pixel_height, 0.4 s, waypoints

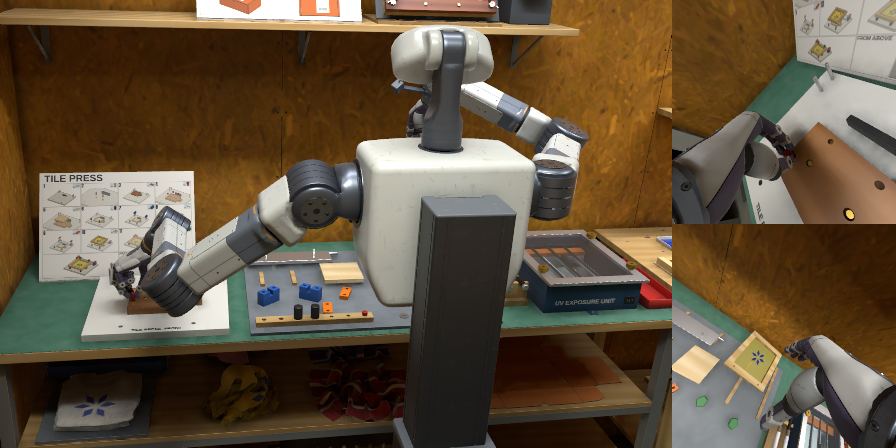R 229 463 1806, 0 100 0, -17 0 99, 96, tips 15 -12 123, 21 106 124, 4 106 125, -13 107 122, -28 104 102. L -474 806 1586, -2 100 0, 100 2 -9, 5, tips 16 -38 124, 24 -56 126, 7 -59 125, -10 -43 56, -22 -42 51. Base. Camera 869, 1 36 93, 100 -4 0

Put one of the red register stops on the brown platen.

R416144406 L132292061500500500495t502488496i498505497m499507497r500500500l500500500 B500500500
